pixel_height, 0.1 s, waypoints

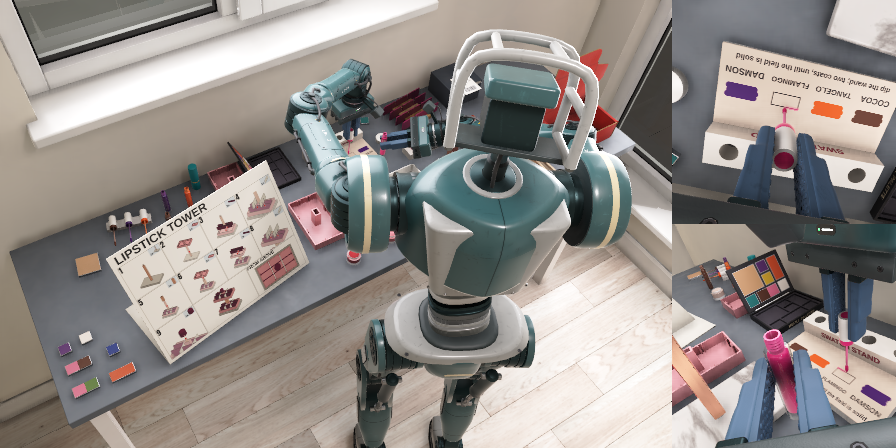R 162 1228 1210, -96 29 4, 4 0 100, 16. L 72 1269 1284, -2 100 -1, -83 -3 -55, 16. Base. Camera 1366, 2 80 60, 100 -2 0

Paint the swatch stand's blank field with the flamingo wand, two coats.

R384141137500499500485 L352132093501499498484 B500500500
